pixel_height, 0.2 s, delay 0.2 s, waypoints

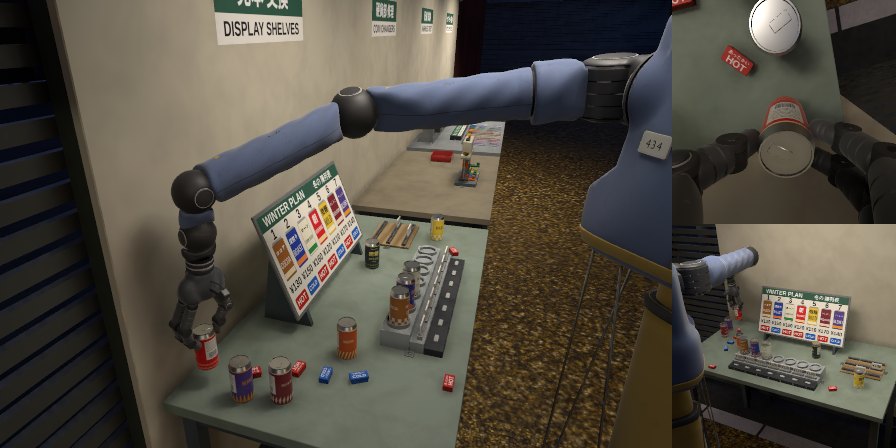R -319 652 925, -8 99 7, -64 0 -77, 43, tips 0 -32 176, 15 33 178, -15 34 178. Base. Camera 797, -1 38 92, 100 1 0

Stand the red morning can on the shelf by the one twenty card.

R229293225500464500486t500509498i500493498m500492499 B501500500
